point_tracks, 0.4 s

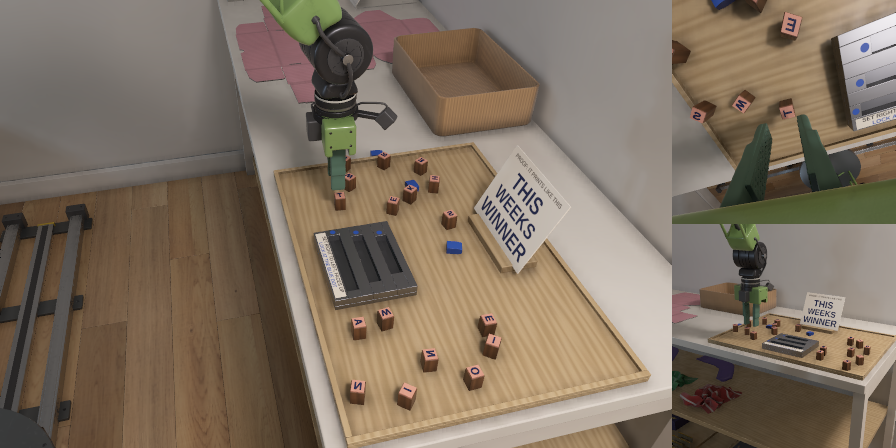R 0 -71 989, 1 76 65, 14 65 -75, 30. Camera 651, -1 -76 -65
0: (334.6, 118.3, 0.910)
1: (333.3, 171.9, 1.007)
2: (337.4, 189.6, 0.970)

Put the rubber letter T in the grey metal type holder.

0: (336.2, 127.4, 0.915)
1: (333.9, 179.8, 1.013)
2: (338.3, 197.8, 0.975)
